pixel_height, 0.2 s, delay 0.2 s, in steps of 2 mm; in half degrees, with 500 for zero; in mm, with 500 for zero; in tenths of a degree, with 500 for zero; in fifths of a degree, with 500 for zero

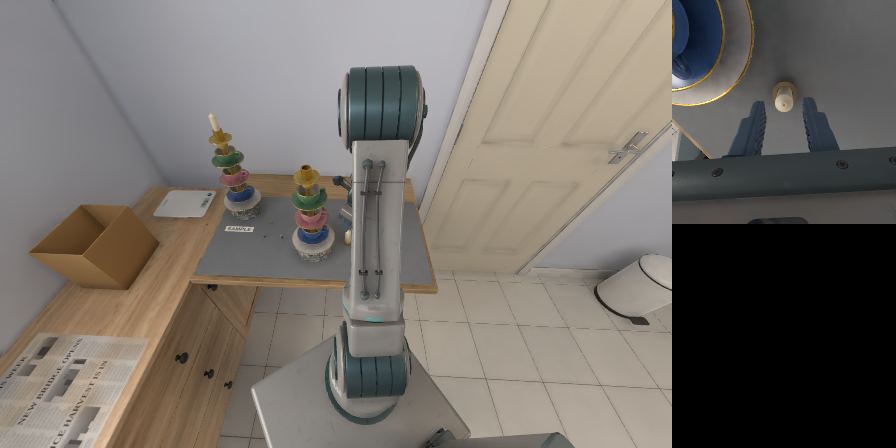R 45 621 565, -17 98 12, 59 0 81, 34. Base. Head -31 48. Camera 1554, 0 74 67, 100 0 0

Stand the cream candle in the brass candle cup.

R348225463500500500500 B500500500 E501500
